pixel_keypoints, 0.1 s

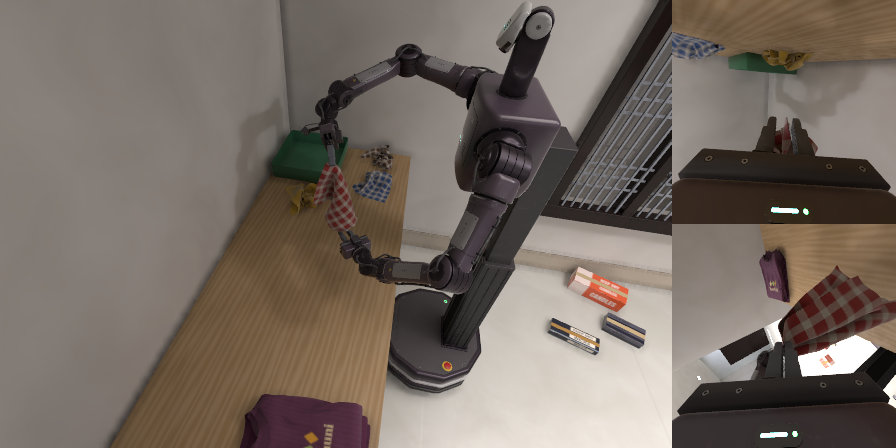R -13 -208 1187, 10 96 -25, 16 24 96, 2. L 31 31 1365, -44 -58 68, -90 29 -33, 22. Base. Camera 1145, 2 -71 -70

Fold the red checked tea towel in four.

R492362500495407504496409496 L520537504501511503511506503 B500500500
